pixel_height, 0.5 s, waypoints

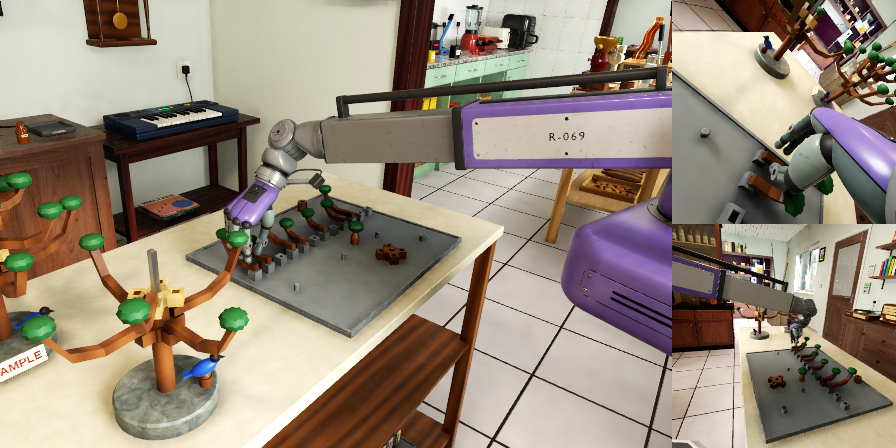R -140 469 868, -6 100 4, -58 0 -82, 20, tips 15 30 122, 24 65 123, 6 65 123, -8 31 78, -18 32 70. Base. Camera 531, 2 42 91, 100 -5 0

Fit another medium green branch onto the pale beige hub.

R251261042500499501499t499501499i500500500m500500500r500500499l500500500 B500500500
